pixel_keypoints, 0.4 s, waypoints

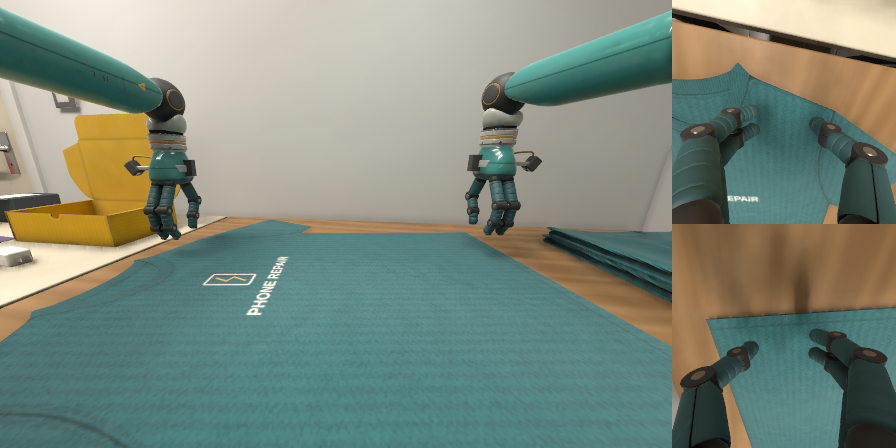R 303 -4 489, -1 97 26, 0 26 -97, 56, tips 0 -37 146, 12 36 147, -12 36 147. L -316 5 489, -1 97 25, 1 -25 97, 55, tips 0 37 145, 12 -35 147, -12 -35 147. Base. Head 0 15. Camera 183, 0 -97 -26

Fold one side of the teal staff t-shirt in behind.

R653431521632509525656528516t500500500i500500500m500500500 L341437521362515525337534516t500500500i500500500m500500500
